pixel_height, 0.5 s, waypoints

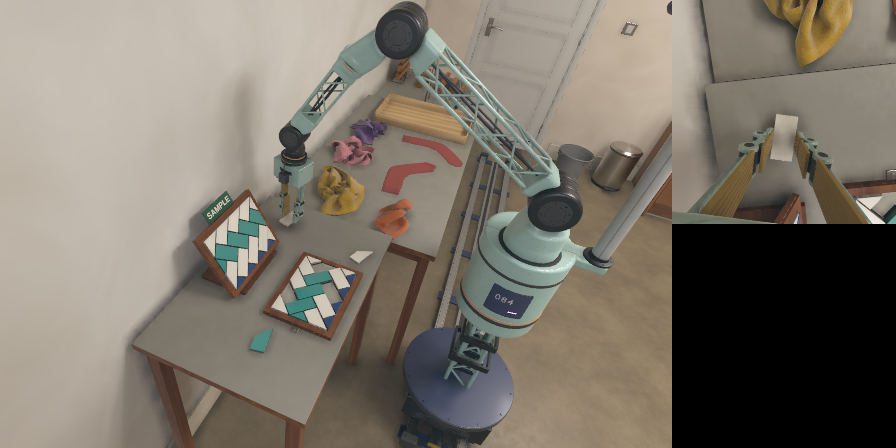R -70 1029 1255, -1 100 0, 81 1 -59, 41. Base. Camera 1084, 6 65 76, 100 -10 0

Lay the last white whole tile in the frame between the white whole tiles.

R310239087500439499495 B500500500
